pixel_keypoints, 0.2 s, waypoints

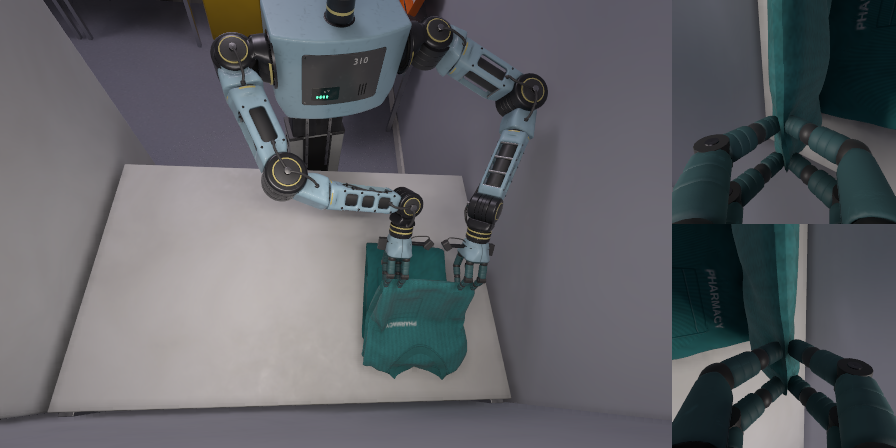R 153 152 884, -9 93 35, 4 35 -93, 1, tips 17 -7 130, 19 10 131, -19 10 132, -19 -6 130. L 358 165 899, -8 93 35, -4 -35 93, 0, tips 20 6 128, 19 -10 130, -19 -7 131, -19 10 129. Base. Camera 1056, 9 -43 -90

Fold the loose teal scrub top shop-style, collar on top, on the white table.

R559515535551570535553573544t501526482i500459468m500459467r500536471 L633521534621575533623578542t499477486i500538471m500537469r500464473 B500500500
